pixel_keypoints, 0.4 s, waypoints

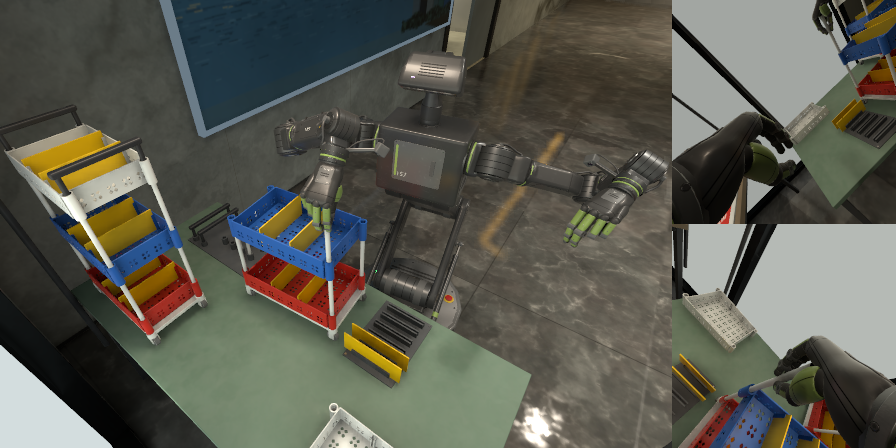R -20 0 844, -3 77 63, -39 57 -72, 4, tips 15 36 124, 23 56 125, 6 55 125, -10 43 56, -22 42 51. L 564 36 868, -30 85 43, 76 -6 64, 16, tips 15 -31 124, 24 -63 126, 6 -62 125, -10 -41 66, -21 -39 60. Base. Camera 1002, -2 -76 -64

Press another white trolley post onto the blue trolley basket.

R491445518492506512489512518t501511497i499495499m499495497r501499500l500500500 L766454500738520503732522497t500501500i500499500m500499500r500500500l500500500 B500499500
